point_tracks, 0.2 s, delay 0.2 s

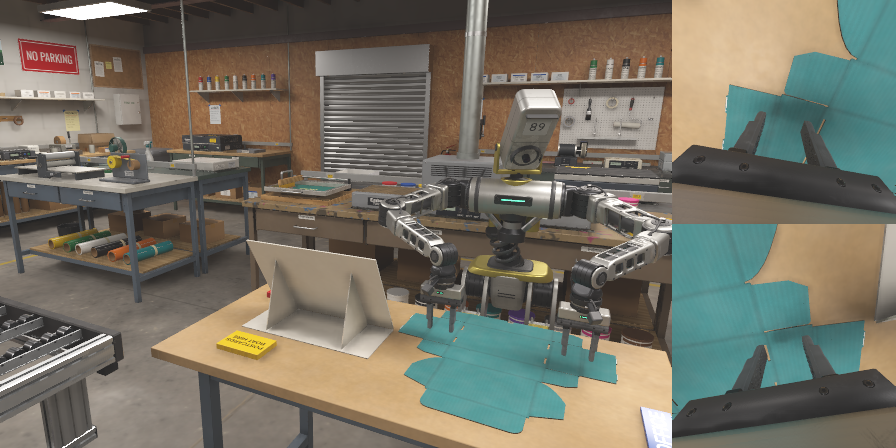R 297 287 1327, 1 97 22, -90 -9 44, 50. L 606 323 1175, -1 97 24, -89 -12 43, 50. Base. Camera 638, 0 -97 -23
0: (441.4, 284.3, 1.301)
1: (452.1, 326.7, 1.312)
2: (427.6, 322.1, 1.343)
10: (583.3, 307.3, 1.146)
11: (561.4, 348.5, 1.190)
12: (592.5, 355.0, 1.160)
base: (0.000, 0.000, 0.000)

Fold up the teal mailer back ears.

0: (424.8, 290.0, 1.290)
1: (438.2, 332.7, 1.296)
2: (414.0, 328.8, 1.330)
10: (581.0, 319.4, 1.107)
11: (555.2, 359.5, 1.155)
12: (586.8, 368.9, 1.123)
base: (0.000, 0.000, 0.001)
